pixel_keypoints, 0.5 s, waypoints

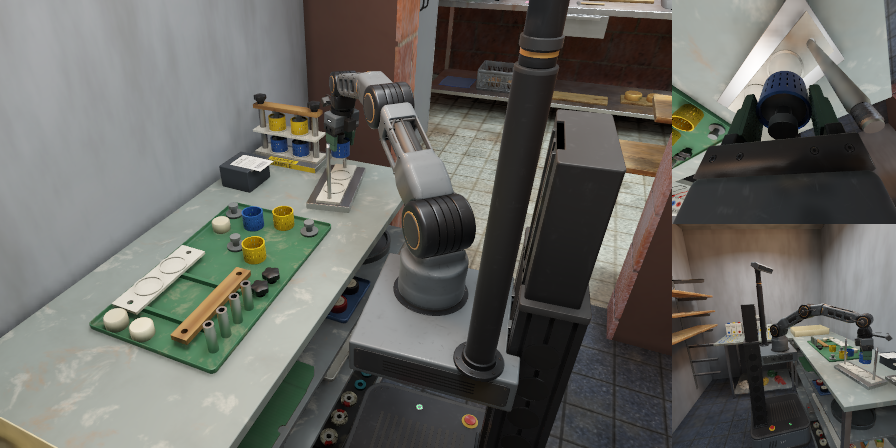R 13 -250 1533, -5 79 61, 76 -36 54, 57. Base. Camera 1575, -2 -84 -55

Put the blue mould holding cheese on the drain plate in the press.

R505350521496407522511397518 B500500500
